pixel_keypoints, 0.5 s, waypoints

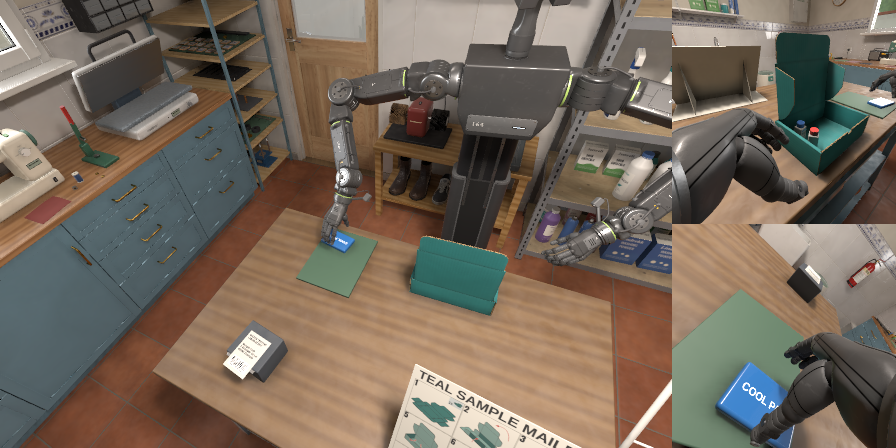R 12 32 1243, 9 70 71, -59 61 -53, 81, tips 12 -10 103, 18 89 104, 3 90 106, -10 90 103, -24 88 86. L 622 70 1012, -48 26 84, 69 -47 55, 48, tips 13 -9 104, 18 -70 106, 3 -70 105, -10 -70 102, -23 -72 92. Base. Camera 1832, -9 -69 -71

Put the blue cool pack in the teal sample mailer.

R499490535509511532493537533t500500500i500500500m500500500r500500500l500500500 L757521500716526500708544500t500501500m500500500r500500500l500501500 B500500500
